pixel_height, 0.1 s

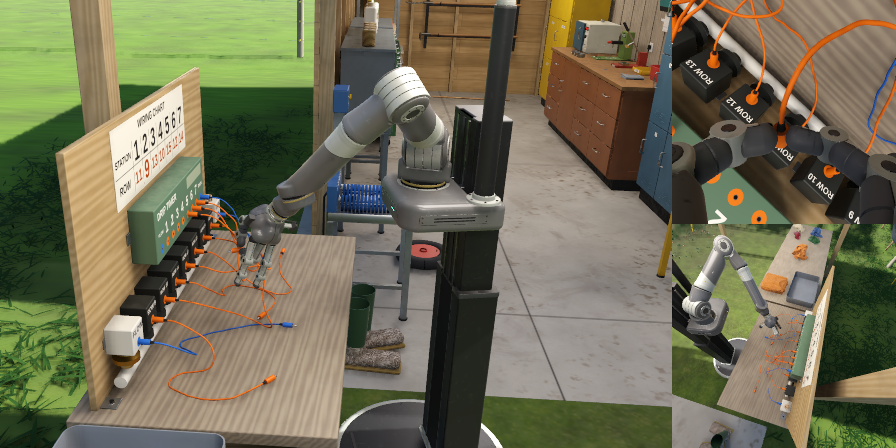R -248 784 1711, -58 74 34, 27 57 -78, 6, tips 0 -17 159, 30 106 171, 0 12 161, -30 106 170. Base. Camera 1005, 1 38 93, 100 -3 0

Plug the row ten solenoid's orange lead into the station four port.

R231236240509516510494t500515491i500500500m500476483r500498501 B500500500
